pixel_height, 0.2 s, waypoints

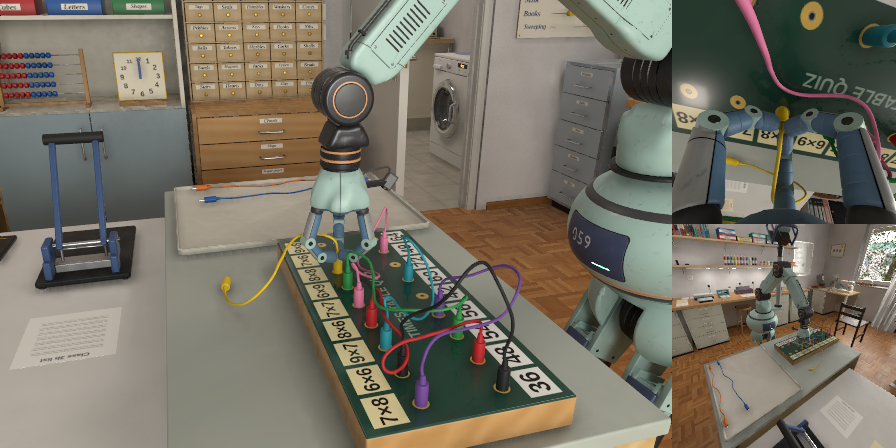R 4 374 797, -2 100 0, 0 0 -100, 7, tips 0 -13 132, 7 5 129, -10 7 132. Base. Camera 436, 0 37 93, 100 0 0

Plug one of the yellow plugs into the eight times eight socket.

R338260060500500499499t500519487i481488482m523485478 B500500500
